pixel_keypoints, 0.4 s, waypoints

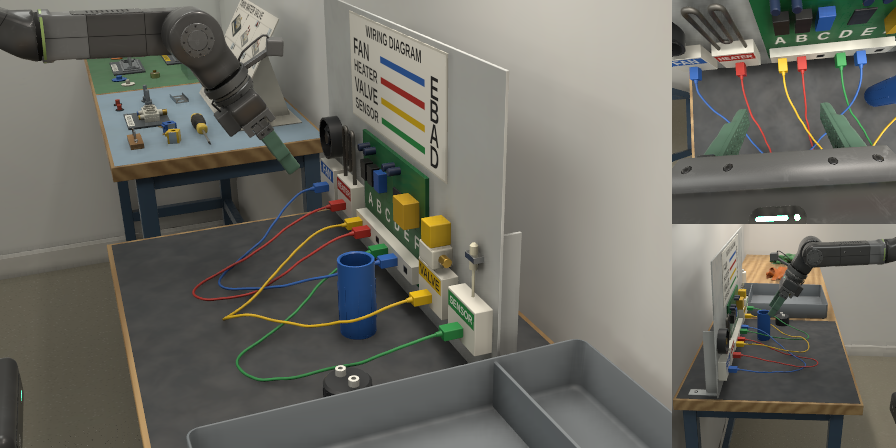R -81 -104 1300, 53 70 47, 30 36 -88, 79. Base. Camera 1470, -5 -92 -39

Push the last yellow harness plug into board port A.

done
